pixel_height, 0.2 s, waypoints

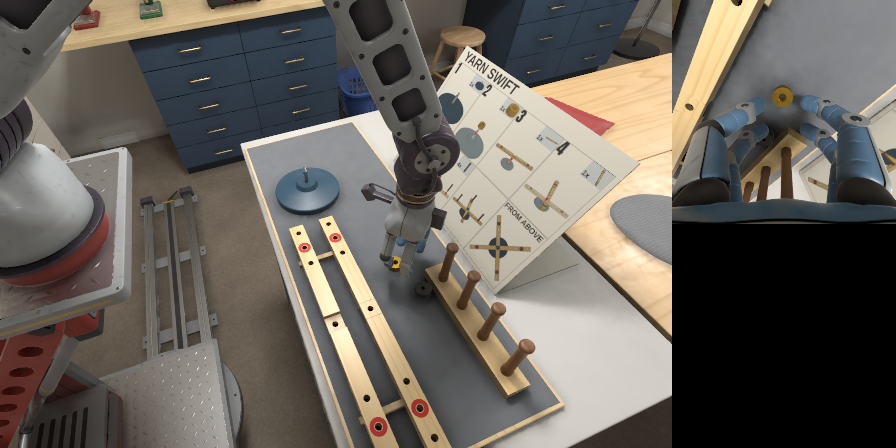R 105 551 407, -1 100 0, 49 0 87, 38, tips 18 -27 147, 18 27 147, -18 27 146, -18 -27 146. Base. Camera 608, -3 75 66, 100 4 0

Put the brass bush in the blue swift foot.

R404262034500500500501t500500500i500500500m500499500r500501500 B500500500
